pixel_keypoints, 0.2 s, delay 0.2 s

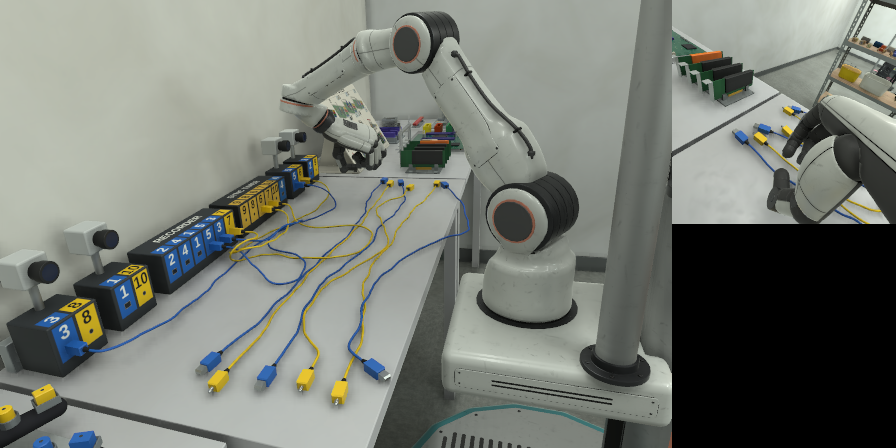R 75 -150 1373, 15 74 66, 99 -14 -7, 8, tips 24 46 155, 25 88 156, 9 62 105, -14 57 94, -30 55 84. Base. Camera 429, -8 -93 -36

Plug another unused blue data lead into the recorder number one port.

R533376554536427553548425547t500500500i500500500m500500500r500500499l500500500
